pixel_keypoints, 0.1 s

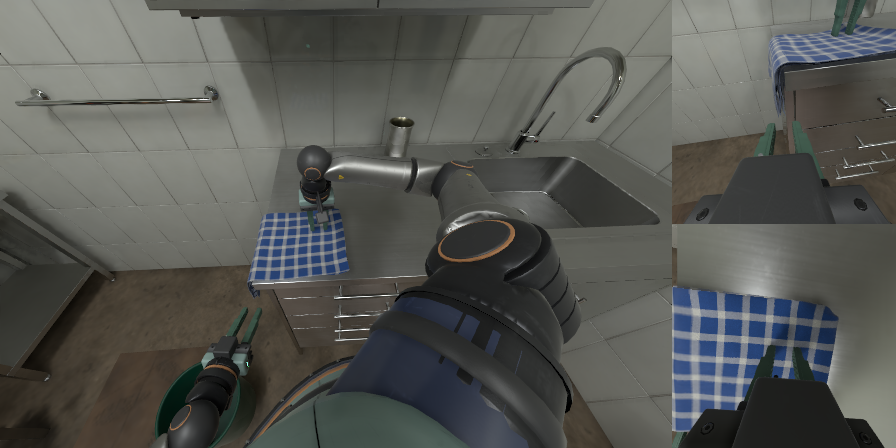R -49 6 634, -2 56 83, 99 -9 8, 25. L -208 220 550, 3 -40 92, 100 2 -3, 24. Head -48 48. Camera 1402, 0 -67 -74

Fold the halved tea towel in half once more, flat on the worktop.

R485461510478502508494500508 L392701501
